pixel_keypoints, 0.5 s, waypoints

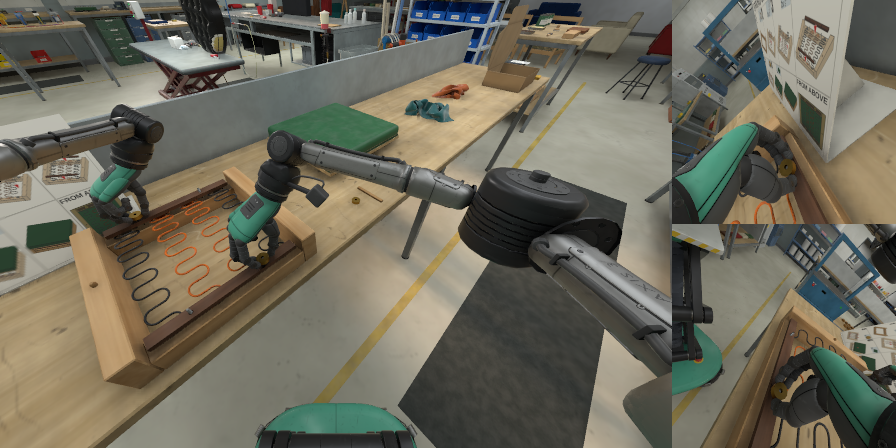R -152 66 461, -3 70 71, -77 45 -46, 21, tips 15 28 125, 24 64 126, 6 64 126, -10 40 66, -22 39 60. L -493 -26 548, -3 71 70, 77 -43 46, 20, tips 15 -28 125, 24 -64 125, 6 -63 126, -10 -40 66, -21 -40 59. Base. Head 0 38. Camera 466, 0 -68 -73

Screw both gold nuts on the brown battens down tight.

R412484502432544490422549515t502521493i498488496m499489495r500500495l502501496 L265419501306481492294485511t501488497i499505499m500506498r500500497l500500497 B500500500
